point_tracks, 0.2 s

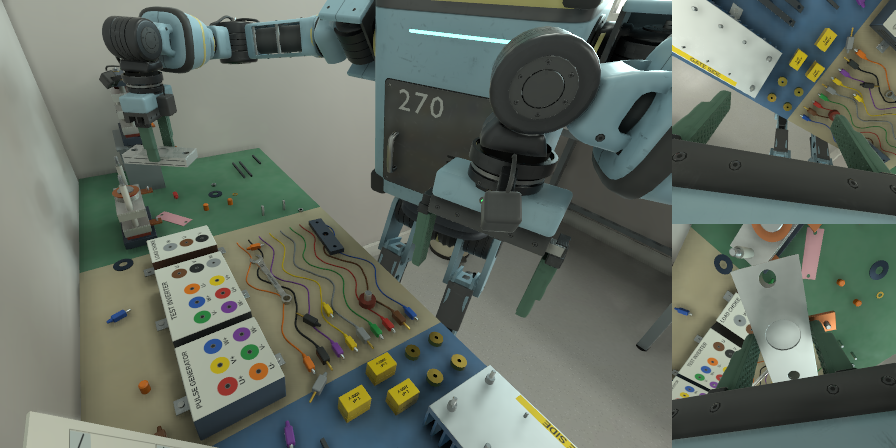R -369 -157 735, -4 83 56, 6 -56 83, 56. L 149 59 388, -4 82 56, -78 -38 50, 110. Base. Camera 529, 4 -82 -56
0: (145.4, 89.6, 0.668)
1: (151.5, 155.8, 0.703)
2: (168.7, 142.2, 0.766)
10: (501.9, 179.5, 0.320)
11: (416.1, 251.2, 0.420)
12: (529.9, 304.4, 0.356)
base: (0.000, 0.000, 0.000)

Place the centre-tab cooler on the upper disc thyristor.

0: (141.2, 89.2, 0.672)
1: (146.1, 153.8, 0.712)
2: (166.0, 142.6, 0.766)
10: (502.1, 179.5, 0.320)
11: (416.3, 251.2, 0.420)
12: (530.1, 304.4, 0.356)
